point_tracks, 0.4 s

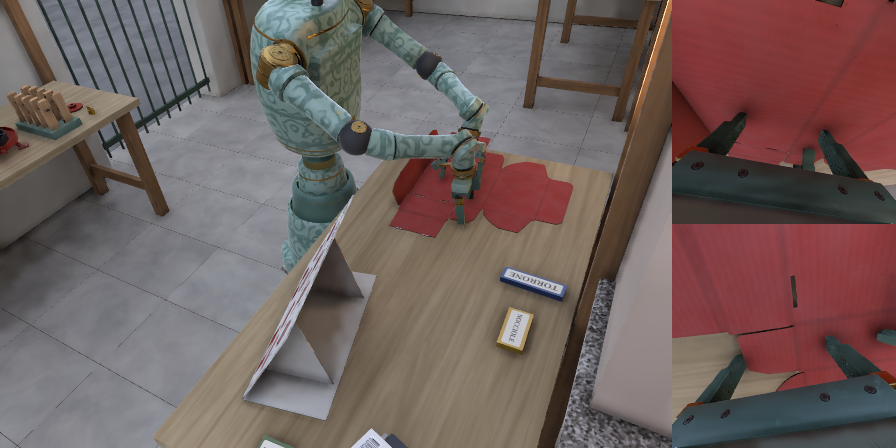R 382 -49 1495, 20 76 62, 39 -64 66, 110. L 389 -146 1603, -16 96 23, 87 25 -43, 100. Base. Camera 978, -10 -76 -64
0: (462.9, 172.8, 1.420)
1: (459.7, 220.3, 1.452)
2: (469.5, 192.9, 1.537)
10: (466.6, 139.0, 1.576)
11: (476.8, 181.0, 1.577)
12: (440.0, 173.0, 1.629)
base: (0.000, 0.000, 0.000)

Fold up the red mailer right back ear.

0: (457.7, 172.9, 1.412)
1: (459.1, 219.4, 1.454)
2: (473.2, 188.2, 1.522)
10: (465.7, 142.4, 1.582)
11: (475.6, 184.2, 1.584)
12: (439.0, 175.8, 1.636)
